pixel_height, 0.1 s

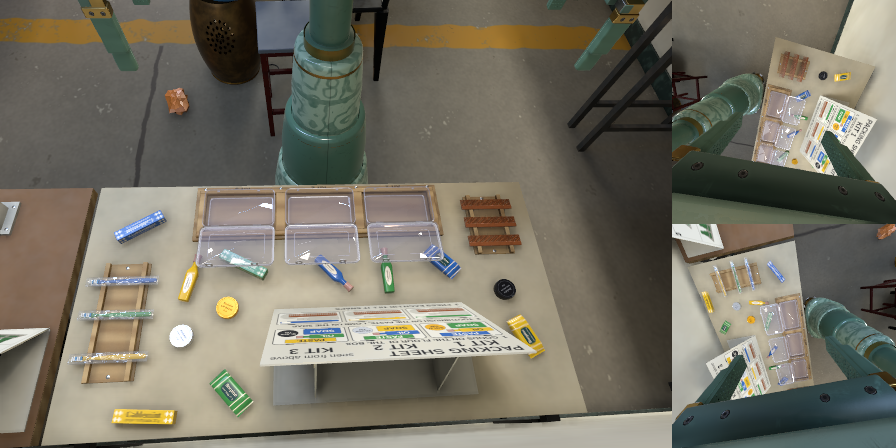R -228 352 441, 0 100 -1, -9 1 100, 110. L 341 354 482, 0 100 0, 7 0 -100, 110. Base. Camera 883, 5 89 45, 100 -6 0

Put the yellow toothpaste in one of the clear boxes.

R132025531 L571028528 B527462527
